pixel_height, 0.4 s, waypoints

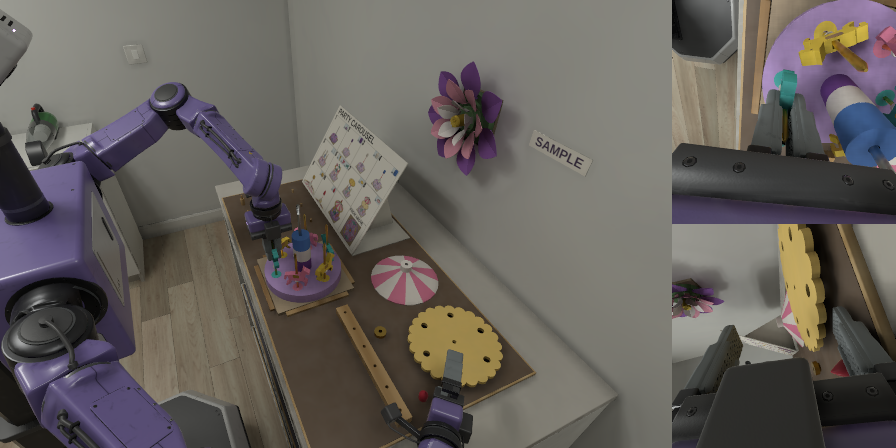R 212 686 385, 35 18 92, -6 98 -17, 94. L -158 634 680, 0 100 0, 92 0 40, 11. Camera 755, 0 63 78, 100 1 0

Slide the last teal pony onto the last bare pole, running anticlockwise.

R448376069 L274260092500499500489
